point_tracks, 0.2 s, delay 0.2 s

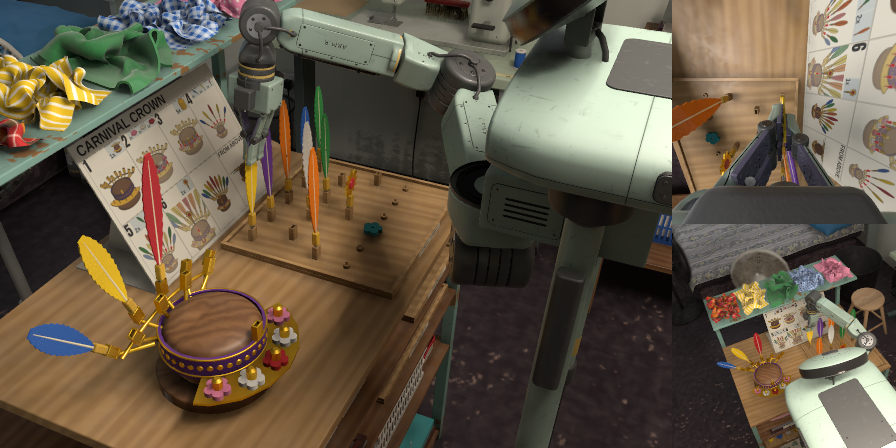R -155 -131 1402, -11 85 51, -90 -30 31, 2. Base. Camera 874, 1 -83 -56
0: (254.4, 89.9, 1.341)
1: (255.7, 153.1, 1.399)
2: (245.6, 149.9, 1.406)
base: (0.000, 0.000, 0.000)

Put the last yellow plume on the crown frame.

0: (258.1, 74.2, 1.321)
1: (258.6, 139.1, 1.378)
2: (249.0, 136.2, 1.384)
